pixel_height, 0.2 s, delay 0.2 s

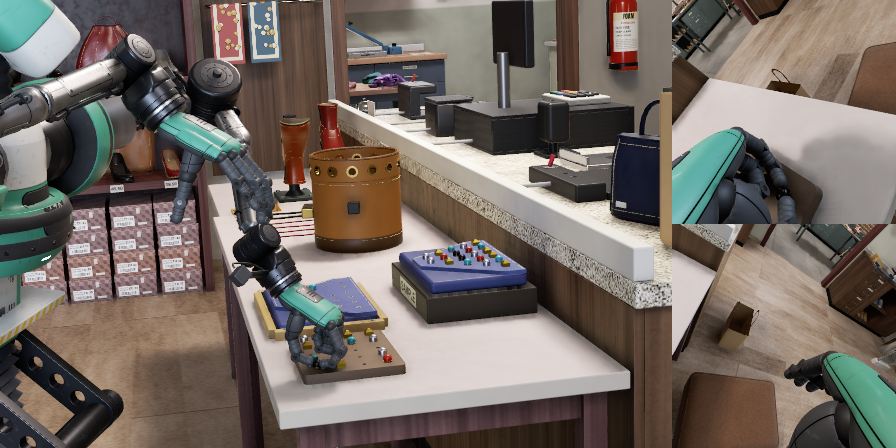R -163 260 1408, 0 100 0, 99 0 -16, 96, tips 15 -12 123, 21 106 124, 4 106 125, -13 107 122, -28 104 102. L -61 574 1696, -2 100 0, -93 -2 37, 2, tips 18 -34 106, 19 -58 108, 7 -43 70, -10 -40 62, -21 -39 56. Camera 590, -1 20 98, 100 6 0

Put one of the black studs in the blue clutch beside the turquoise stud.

R220212330 L316339053500492500498t500498499i500503499m500499497r500499497l500499497
